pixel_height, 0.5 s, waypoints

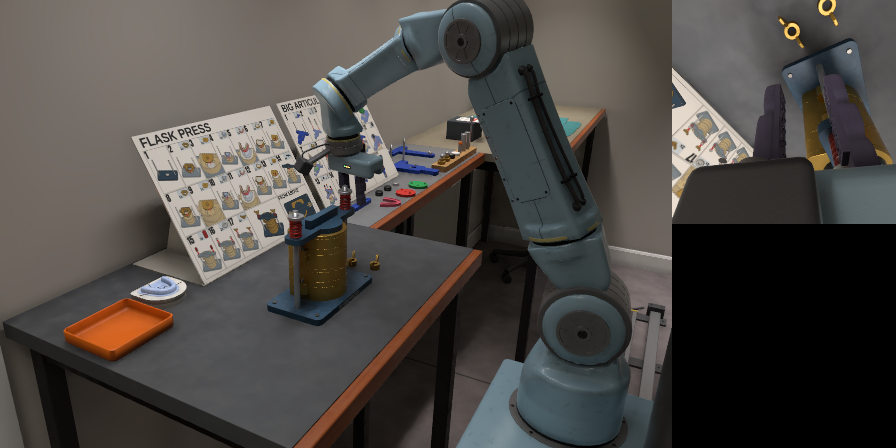R 24 335 1051, 9 99 9, 73 0 -69, 27. Camera 483, 0 35 94, 100 0 0

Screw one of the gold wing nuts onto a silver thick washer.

R348242045475504525500
